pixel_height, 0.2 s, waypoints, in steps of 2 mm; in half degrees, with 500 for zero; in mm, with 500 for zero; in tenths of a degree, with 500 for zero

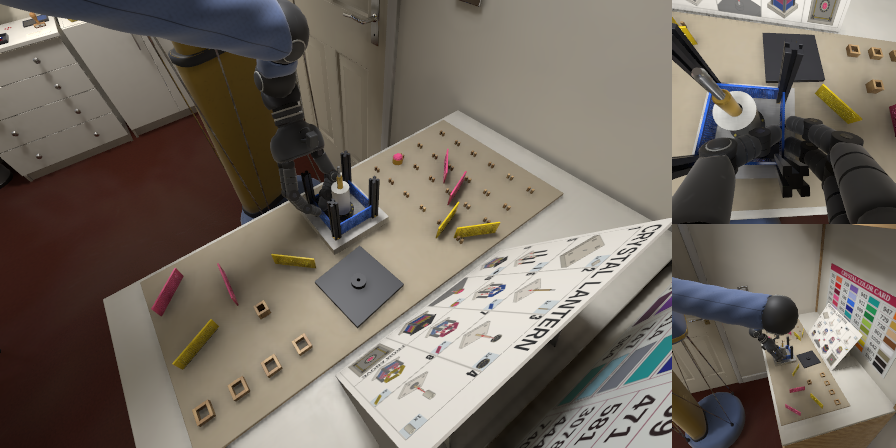R -80 520 455, 22 84 -49, -84 -9 -53, 3, tips 0 -14 175, 15 11 178, -15 11 178. Base. Camera 1472, -6 79 61, 100 7 0

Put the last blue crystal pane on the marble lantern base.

R314194491500500500499t500501500i500499500m500499500 B500500500
